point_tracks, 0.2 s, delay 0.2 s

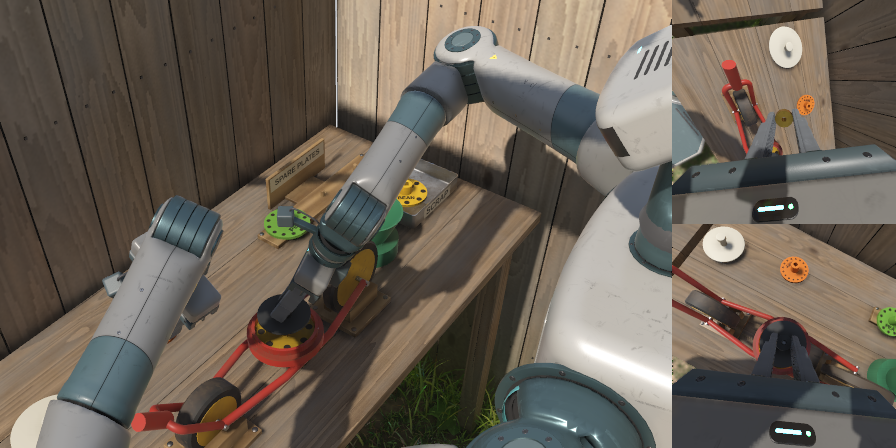R -87 137 1263, -44 58 68, 30 -62 72, 25. L -248 138 1094, -29 49 82, -66 -72 21, 31. Base. Camera 1087, 0 -76 -65
0: (313.4, 266.4, 1.181)
1: (277.9, 314.9, 1.247)
2: (287.4, 296.0, 1.279)
10: (172.1, 282.7, 0.996)
11: (152.3, 305.4, 1.099)
12: (173.9, 331.8, 1.089)
base: (0.000, 0.000, 0.000)

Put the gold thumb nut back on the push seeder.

0: (313.6, 272.9, 1.190)
1: (281.1, 315.4, 1.264)
2: (285.3, 306.9, 1.279)
10: (172.2, 282.6, 0.995)
11: (158.9, 313.2, 1.096)
12: (167.4, 323.6, 1.092)
